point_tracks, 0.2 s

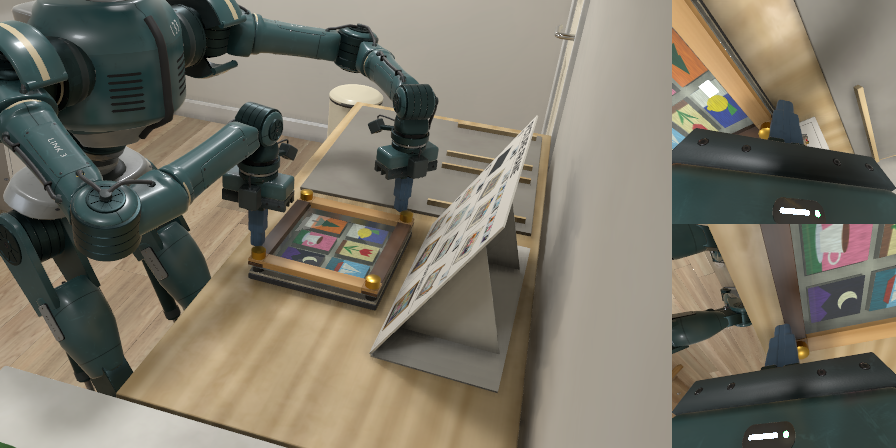R -134 24 1226, -6 86 50, 95 21 -24, 0. L 125 -38 1374, -7 86 51, 86 -20 46, 0. Base. Camera 1504, 7 -86 -51
0: (257.5, 173.9, 1.166)
1: (251.5, 235.5, 1.228)
2: (262.3, 237.9, 1.223)
10: (407.5, 146.2, 1.313)
11: (404.3, 202.1, 1.379)
12: (395.7, 204.1, 1.370)
base: (0.000, 0.000, 0.000)

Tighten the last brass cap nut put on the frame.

0: (257.5, 174.3, 1.165)
1: (251.4, 235.8, 1.227)
2: (262.2, 238.3, 1.223)
10: (407.6, 146.3, 1.313)
11: (404.3, 202.3, 1.378)
12: (395.8, 204.3, 1.369)
